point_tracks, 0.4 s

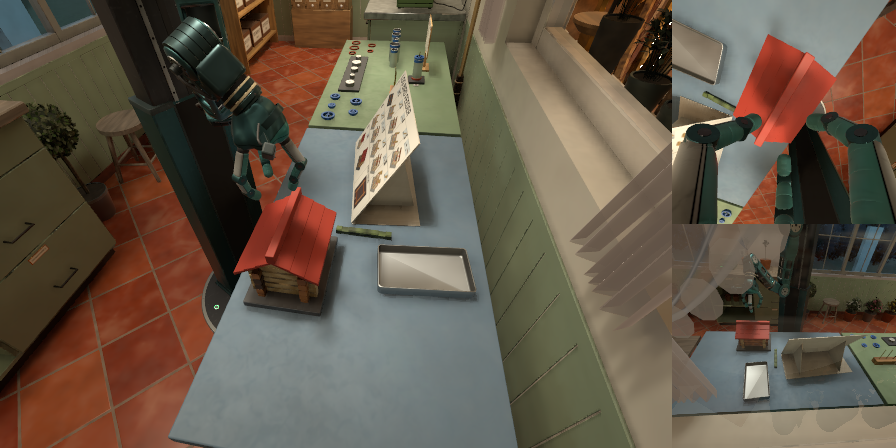R -122 -80 624, 5 71 70, -98 -9 16, 60, tips 0 -39 153, 33 19 152, -33 19 152. Base. Camera 666, -3 -70 -71
0: (257.2, 122.7, 0.539)
1: (291.2, 182.5, 0.617)
2: (251.2, 179.5, 0.630)
3: (0.000, -0.039, 0.153)
4: (0.033, 0.019, 0.152)
5: (-0.033, 0.019, 0.152)
base: (0.000, 0.000, 0.000)

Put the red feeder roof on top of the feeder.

done
